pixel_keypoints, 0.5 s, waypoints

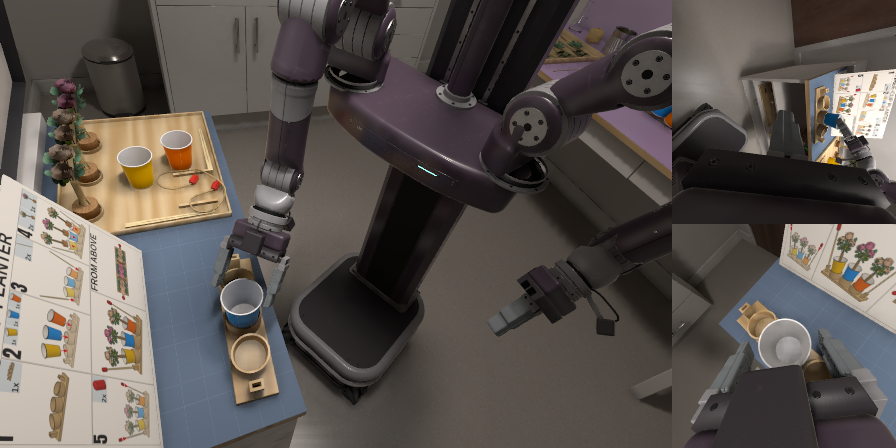R -170 120 716, -33 94 10, -93 -34 12, 94. L 284 178 683, -75 61 26, -63 -54 -56, 0. Base. Camera 762, 15 -65 -75

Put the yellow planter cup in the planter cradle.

R411439523409545525364502546 L721591501657645500662652500 B500500501
